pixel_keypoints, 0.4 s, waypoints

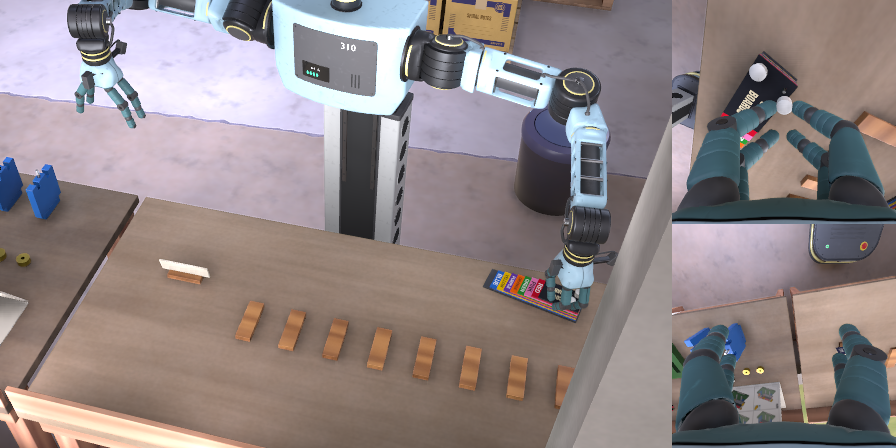R -490 -247 1758, 0 70 72, 92 28 -27, 112, tips 19 -66 131, 19 66 131, -19 66 131, -19 -66 131. L 463 155 1653, -2 70 72, 17 71 -68, 14, tips 19 15 130, 19 -15 131, -19 -13 130, -19 11 130. Base. Camera 1352, 0 -70 -72

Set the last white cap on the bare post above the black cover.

R264260500250318500301340500 L741554503730618506726607500t500499499i500503499m500500500r500500500 B500500500
